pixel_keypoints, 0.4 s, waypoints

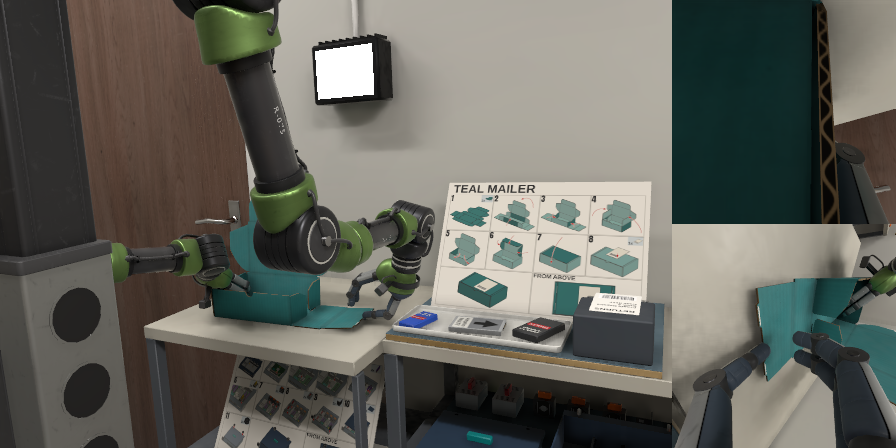R 55 177 1244, -62 57 53, -65 -76 6, 25, tips 0 -24 146, 12 18 146, -12 18 146. L -242 175 1430, 40 49 77, -88 -2 47, 5, tips 0 13 144, 12 -9 145, -12 -9 145. Base. Camera 418, -6 -99 -16

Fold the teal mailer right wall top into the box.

R547549505520607504508589504t500509499i500500500m500500500 L376578499400605499406606502t500493497i500505498m500505498 B500500500
